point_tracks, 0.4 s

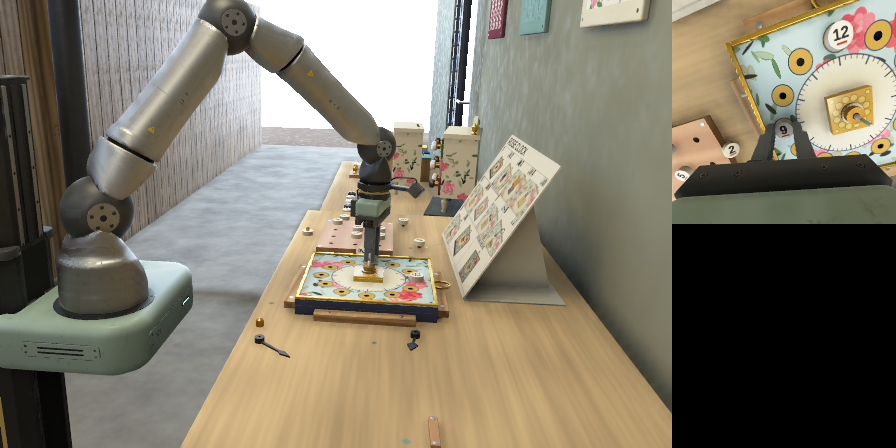R 74 61 1260, -3 96 28, -30 25 -92, 25. Base. Camera 453, 3 -96 -28
0: (373.2, 195.9, 1.226)
1: (373.2, 249.0, 1.280)
2: (367.8, 255.5, 1.239)
base: (0.000, 0.000, 0.000)

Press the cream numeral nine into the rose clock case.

0: (373.0, 199.8, 1.228)
1: (371.6, 254.4, 1.271)
2: (369.1, 257.4, 1.252)
